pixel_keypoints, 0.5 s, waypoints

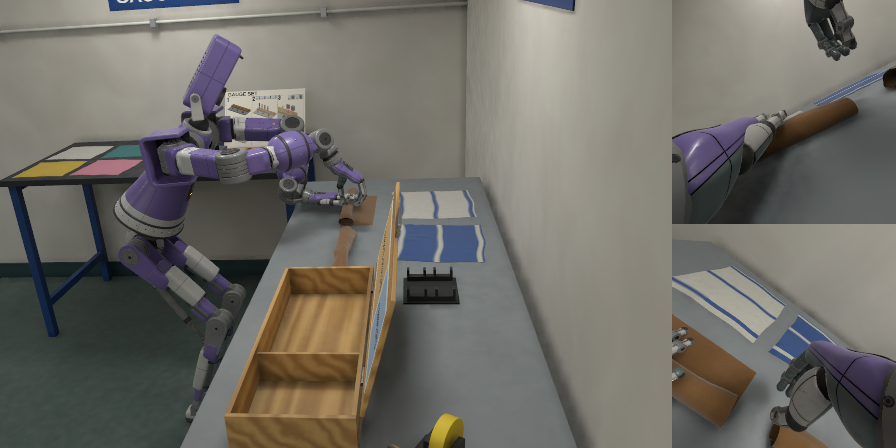R 47 -74 1993, -4 93 37, 99 8 -8, 22, tips 15 28 124, 21 65 126, 4 65 126, -13 66 121. L 21 -17 2203, 57 81 13, -82 54 22, 29, tips 56 -104 74, 27 -143 97, 4 -153 102, -18 -144 99. Base. Camera 1628, -6 -93 -37

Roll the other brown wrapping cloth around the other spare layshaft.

R515411500509464500519465500t500499500i500500500m500501499r500500500 L492452500503501500517488500t499500500i500499500m500500500r500501500 B500500500
